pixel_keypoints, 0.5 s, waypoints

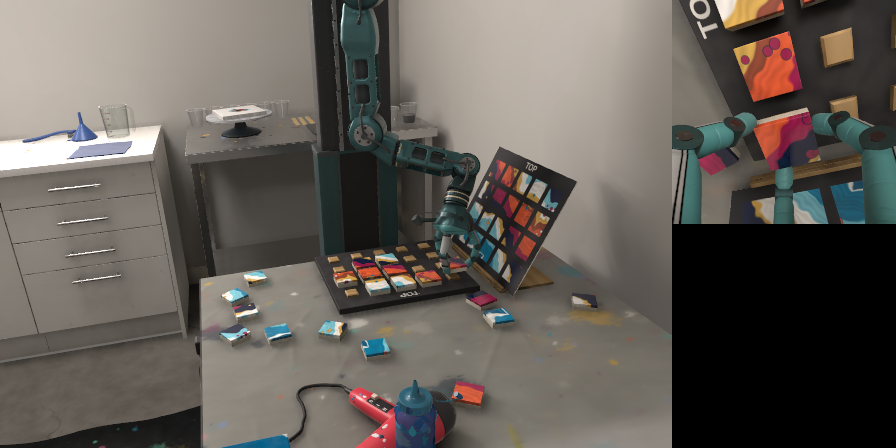R 300 99 1436, 5 93 37, 54 -34 77, 58, tips 0 -38 152, 32 18 152, -32 18 152. Base. Camera 705, -6 -93 -37

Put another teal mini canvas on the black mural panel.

R616506507610578511619563503t500508498i492494498m508494497 B500500500
